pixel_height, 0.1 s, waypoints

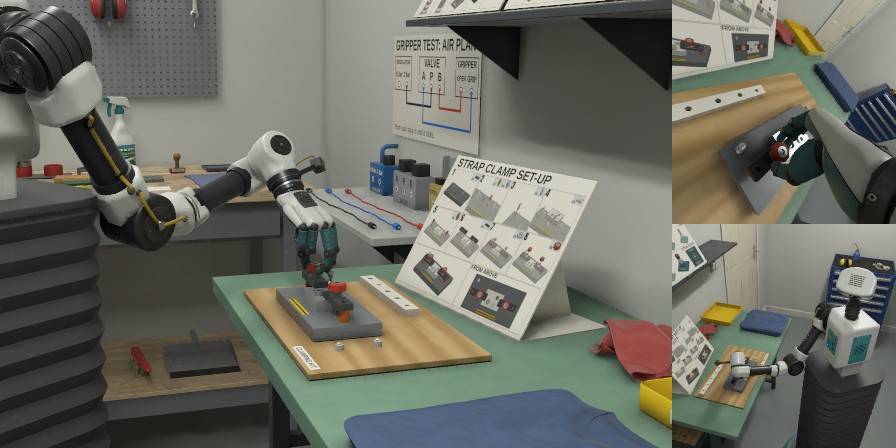R -36 387 1589, 0 100 0, 69 0 -72, 29, tips 14 23 125, 23 68 125, 6 67 126, -10 42 56, -22 42 51. Base. Camera 481, 0 19 98, 100 0 0

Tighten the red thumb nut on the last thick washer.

R314263094500462500509t500497500i500505500m500506500r501497503l500500503 B501500500
